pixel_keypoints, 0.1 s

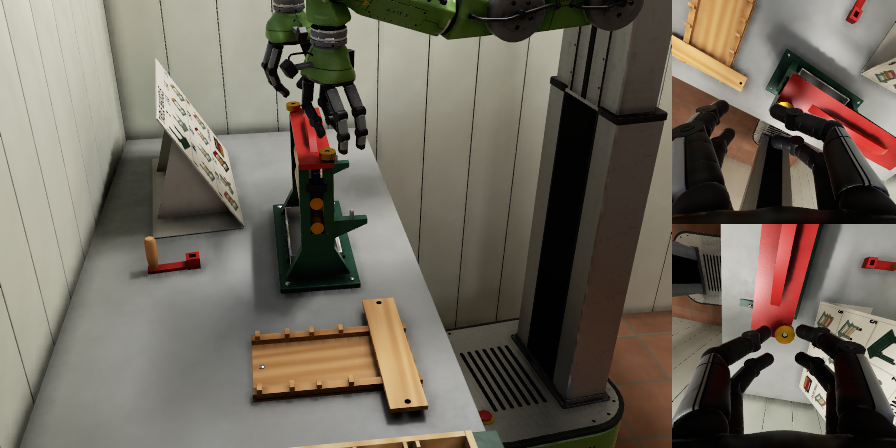R -86 -277 1451, 2 87 49, -93 19 -30, 26, tips 18 -21 147, 18 21 147, -18 21 147, -18 -21 147. L -15 -159 1239, -2 88 48, -59 -39 71, 46, tips 19 -8 137, 18 -69 146, -18 -68 146, -18 -7 135. Base. Camera 763, -1 -87 -49

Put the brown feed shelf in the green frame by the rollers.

R453204500468291501443295499t500499500i500500500m500500500r500499500 L491258500479351502503371498t500500500i500495500m500494499r500499499
